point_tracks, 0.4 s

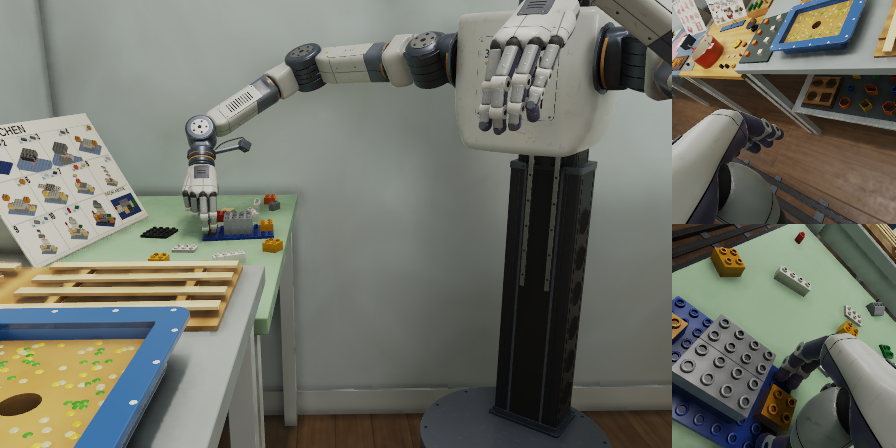R -289 1 1385, 0 96 26, 15 26 -95, 52, tips 15 13 124, 23 80 125, 7 80 125, -10 42 59, -22 40 53. L 204 -124 691, 1 96 27, 63 -21 74, 96, tips 15 12 123, 21 -106 124, 4 -106 125, -13 -107 122, -28 -104 102. Base. Camera 1150, -1 -96 -26
0: (206.2, 172.2, 1.353)
1: (210.1, 219.6, 1.419)
2: (208.6, 227.8, 1.350)
3: (0.015, 0.013, 0.124)
4: (0.023, 0.080, 0.125)
5: (0.007, 0.080, 0.125)
6: (-0.010, 0.042, 0.059)
7: (-0.022, 0.040, 0.053)
10: (520.0, 4.4, 0.659)
11: (532.2, 111.5, 0.734)
12: (490.1, 119.3, 0.648)
13: (0.015, 0.012, 0.123)
14: (0.021, -0.106, 0.124)
15: (0.004, -0.106, 0.125)
16: (-0.013, -0.107, 0.122)
17: (-0.028, -0.104, 0.102)
base: (0.000, 0.000, 0.000)

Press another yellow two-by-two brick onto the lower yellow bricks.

0: (193.3, 158.8, 1.294)
1: (199.0, 208.7, 1.361)
2: (194.6, 217.0, 1.290)
3: (0.015, 0.012, 0.124)
4: (0.024, 0.082, 0.125)
5: (0.007, 0.081, 0.125)
6: (-0.010, 0.039, 0.064)
7: (-0.022, 0.039, 0.059)
10: (519.9, 4.6, 0.659)
11: (532.1, 111.7, 0.734)
12: (490.0, 119.6, 0.648)
